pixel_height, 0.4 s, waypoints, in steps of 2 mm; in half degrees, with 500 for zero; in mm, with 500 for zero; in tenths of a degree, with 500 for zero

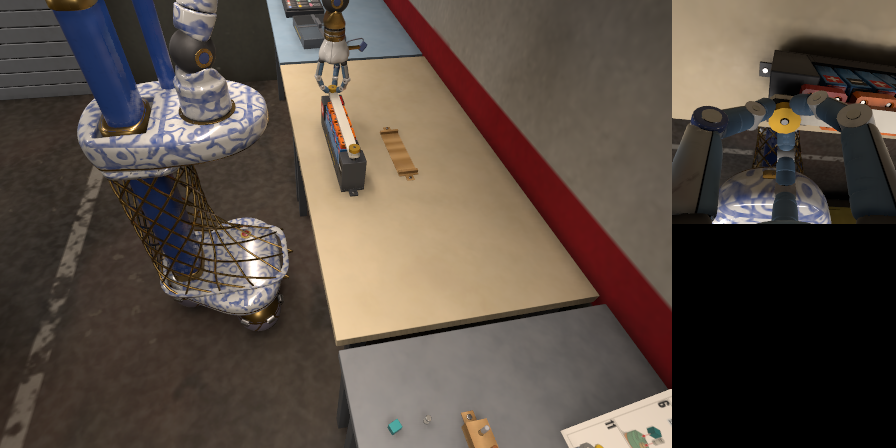R 11 618 1109, 0 100 -1, -20 -1 -98, 21, tips 0 -17 146, 17 5 145, -17 12 147. Base. Camera 1607, 2 75 66, 100 -3 0

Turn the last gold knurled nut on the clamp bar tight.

R333086495500533500485t500522487i473507488m521468479 B500500500
